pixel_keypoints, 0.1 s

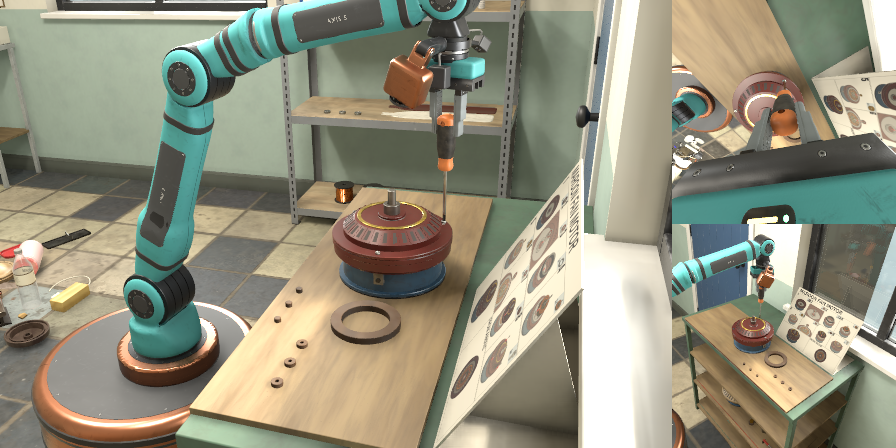R 195 -169 1166, 4 91 41, 80 22 -55, 31. Base. Camera 620, -4 -91 -41

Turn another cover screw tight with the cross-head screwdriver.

R612254499608355496613359505 B500500500
